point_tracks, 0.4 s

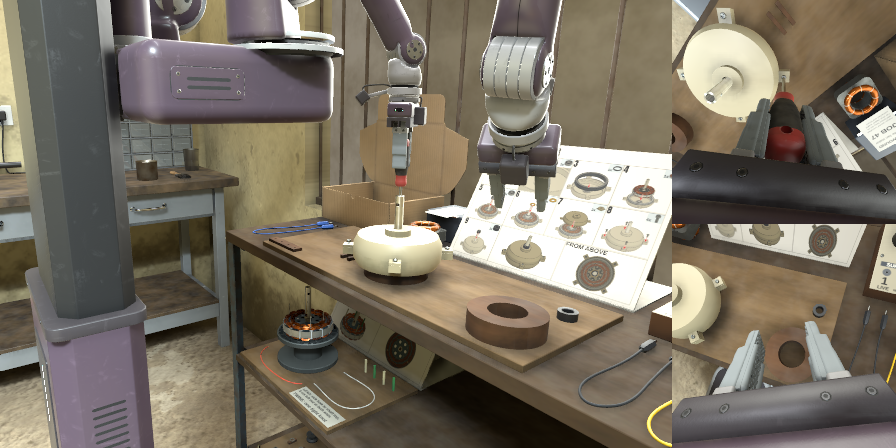R 266 -38 715, 30 61 74, 89 11 -45, 46. L 139 -132 1055, -2 97 23, 32 -21 92, 32. Base. Camera 352, 1 -97 -24
0: (517.3, 135.4, 0.627)
1: (495.8, 194.8, 0.730)
2: (544.1, 198.7, 0.701)
10: (402.9, 102.7, 1.027)
11: (402.7, 159.7, 1.078)
12: (397.8, 162.1, 1.031)
base: (0.000, 0.000, 0.000)

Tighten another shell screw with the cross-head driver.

0: (517.5, 135.5, 0.627)
1: (496.0, 194.9, 0.730)
2: (544.3, 198.8, 0.700)
10: (403.9, 104.7, 1.029)
11: (410.5, 162.4, 1.063)
12: (392.0, 162.8, 1.052)
